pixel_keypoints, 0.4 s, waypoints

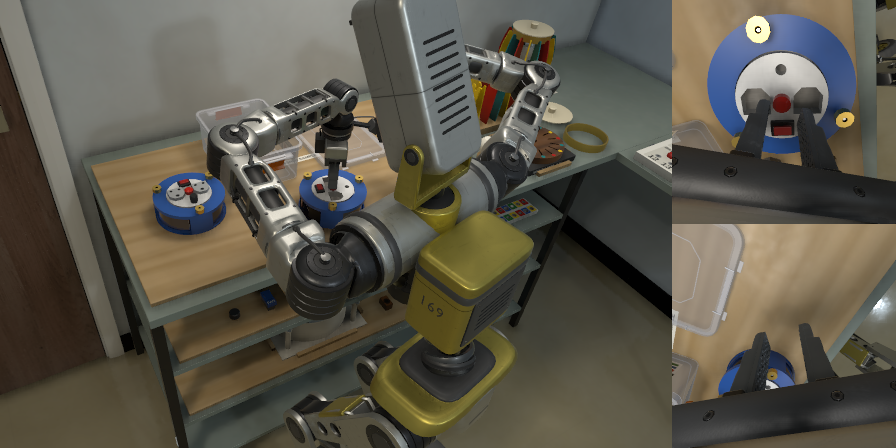R 146 -228 1354, -7 74 66, 93 28 -22, 30. L -8 -104 1296, -7 74 67, 1 67 -74, 29. Base. Camera 1705, 7 -74 -66

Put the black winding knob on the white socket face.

R567288500 L464384447472459459464438456 B500500500
